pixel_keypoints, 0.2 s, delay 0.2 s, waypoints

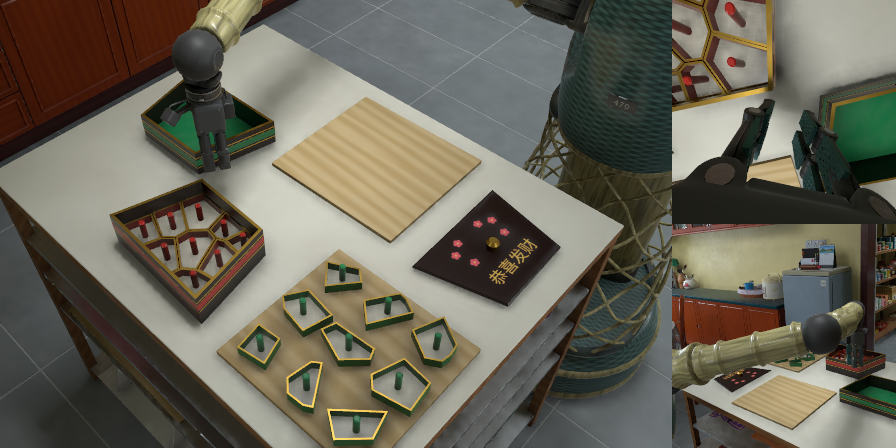R -238 -136 1391, 0 67 74, -26 -72 64, 36. Base. Camera 1049, 0 -67 -74

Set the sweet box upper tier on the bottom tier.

R378293533391376533380353530 B499500500
